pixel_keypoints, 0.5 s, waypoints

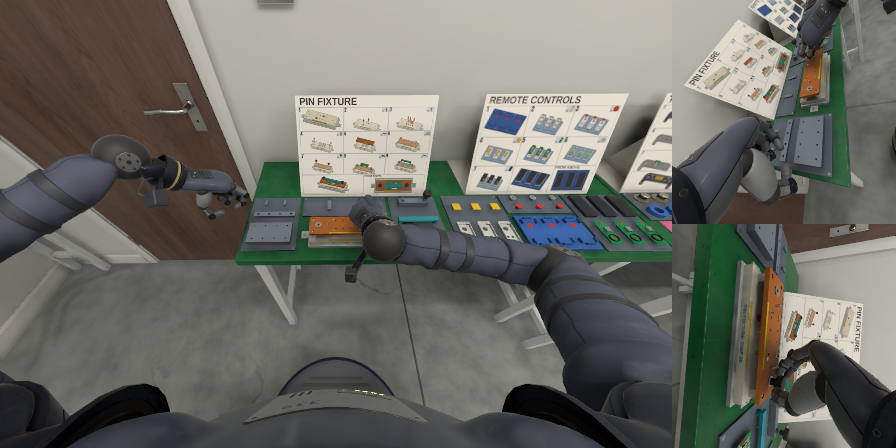R 103 -8 606, 51 6 86, -68 -58 45, 19, tips 17 32 124, 24 64 125, 7 69 125, -10 43 56, -22 42 51. L -262 -30 559, 0 61 79, -81 46 -35, 11, tips 18 -28 106, 17 -66 108, 7 -43 74, -10 -40 66, -21 -39 59. Base. Head 0 52. Camera 1347, 0 -62 -79

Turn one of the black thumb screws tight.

R518488507546503498531485512t498489501i499509500m500504500r500497508l501497507 L373424501388486498403476503t500500500i500500500m500500500r500500500l500500500 B500500500 E499500
